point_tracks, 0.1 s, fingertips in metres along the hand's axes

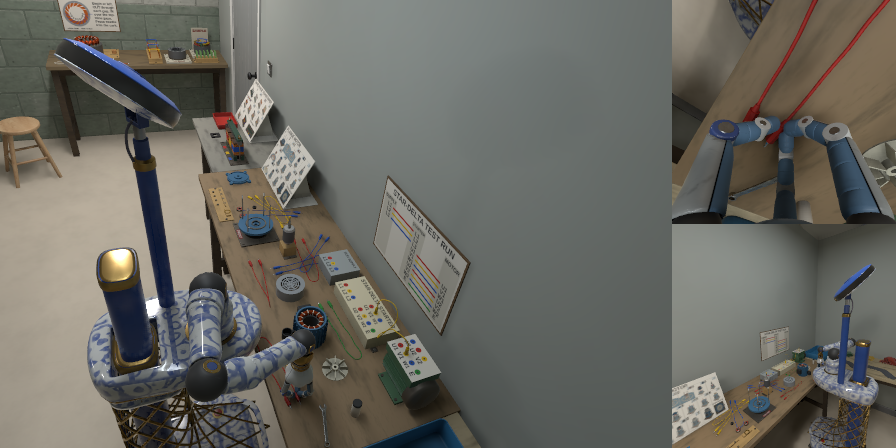R -126 548 1422, -12 81 57, 83 -24 51, 4, tips 0 -14 143, 6 5 140, -6 7 141. Base. Camera 1302, 11 -80 -59
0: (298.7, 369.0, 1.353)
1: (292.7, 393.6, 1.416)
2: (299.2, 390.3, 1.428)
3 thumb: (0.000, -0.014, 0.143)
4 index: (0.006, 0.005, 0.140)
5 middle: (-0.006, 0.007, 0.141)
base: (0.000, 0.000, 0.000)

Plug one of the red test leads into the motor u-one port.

0: (299.2, 367.0, 1.347)
1: (292.7, 391.9, 1.409)
2: (300.5, 388.1, 1.424)
3 thumb: (0.000, 0.007, 0.131)
4 index: (-0.014, -0.008, 0.125)
5 middle: (0.014, -0.008, 0.124)
